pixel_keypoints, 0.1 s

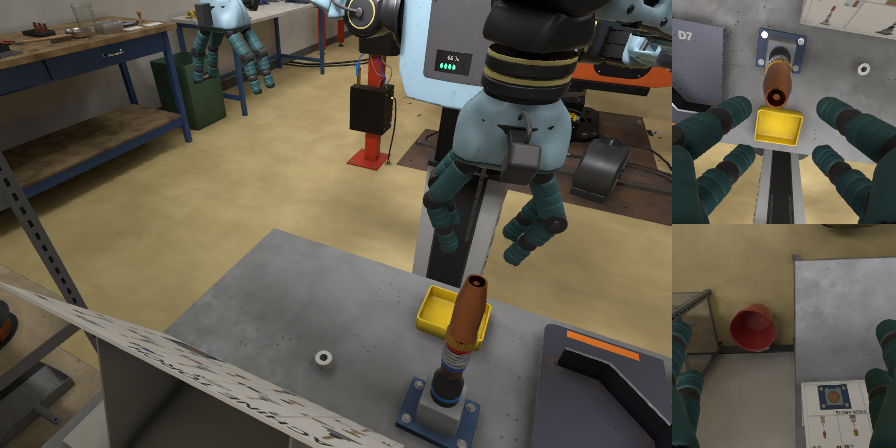R -185 -261 707, 1 81 59, 88 28 -39, 112, tips 19 -66 131, 19 66 131, -19 66 131, -19 -66 131. L 138 8 374, 0 80 59, -95 -18 25, 40, tips 19 28 131, 19 -28 131, -19 -28 131, -19 28 131. Base. Camera 554, 0 -81 -59

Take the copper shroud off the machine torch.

R385168500t500500500i500500500m500500500r500500500 L679332524611503521680521519t500500500i500500500m500500500r500500500 B500500500
